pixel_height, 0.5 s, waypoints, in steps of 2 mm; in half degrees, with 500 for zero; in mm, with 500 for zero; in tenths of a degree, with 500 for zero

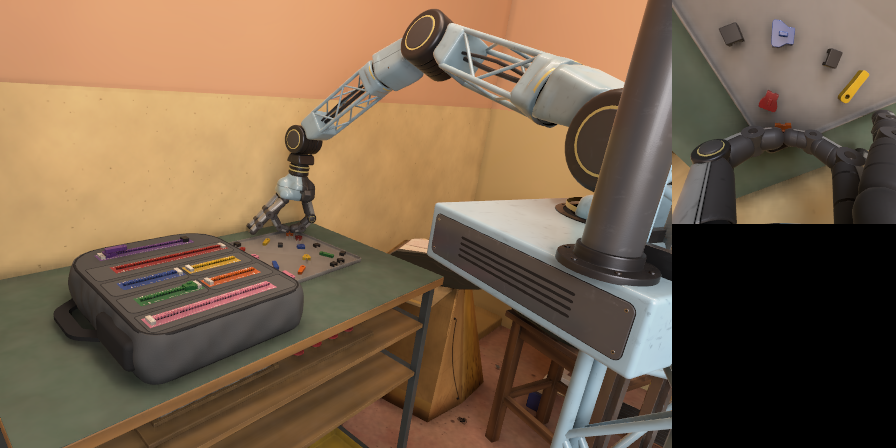R -101 447 1288, -9 100 -3, -93 -9 -35, 0, tips 0 -12 158, 30 116 164, 0 8 161, -30 111 168. Base. Camera 1184, 3 30 95, 100 -9 0

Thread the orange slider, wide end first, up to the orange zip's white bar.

R288220385500500500500t500505497i500487509m500490494r500498501 B500500500
